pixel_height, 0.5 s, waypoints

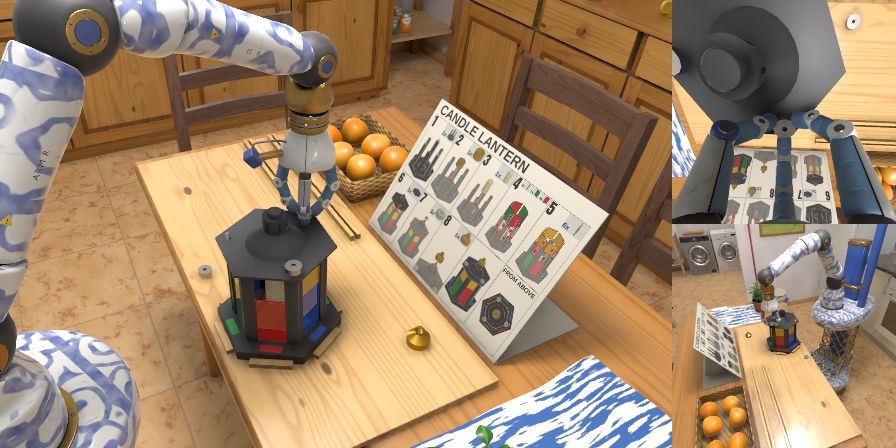R -36 560 757, -4 100 -5, 2 5 100, 19, tips 0 -17 146, 16 8 146, -14 9 145. Base. Camera 763, 2 61 79, 100 -3 0

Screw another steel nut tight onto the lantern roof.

R305210203495625493485t500515493i481491490m515492491 B500500500
